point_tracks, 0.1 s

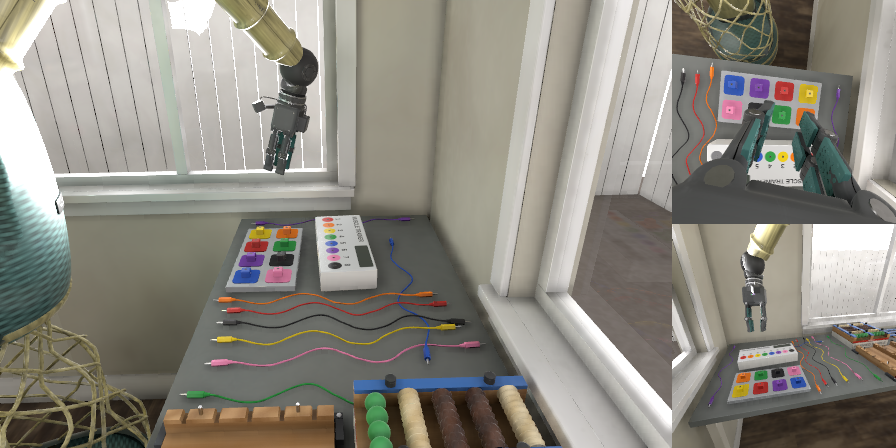R -143 -151 1120, -26 86 43, 16 -40 90, 36. Camera 574, -2 -91 -41
0: (287.4, 114.2, 1.069)
1: (273.6, 164.7, 1.095)
2: (279.9, 158.4, 1.145)

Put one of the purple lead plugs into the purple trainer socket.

0: (288.9, 118.8, 1.115)
1: (266.0, 162.4, 1.147)
2: (273.9, 156.3, 1.196)
